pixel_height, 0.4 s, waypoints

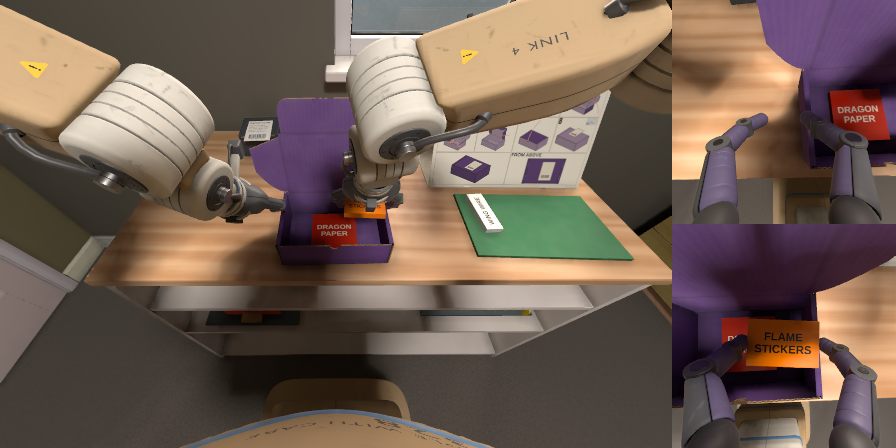R 61 365 357, 4 87 49, 100 -1 -6, 80, tips 0 -49 146, 0 47 147. L -154 356 338, -1 80 60, 100 0 1, 37, tips 0 27 146, 0 -27 147. Base. Head 0 50. Camera 473, 0 77 64, 100 0 0

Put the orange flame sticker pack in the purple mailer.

R334217067501491501485t500510500i500487499 L258207117500500500499i500500500 E499500
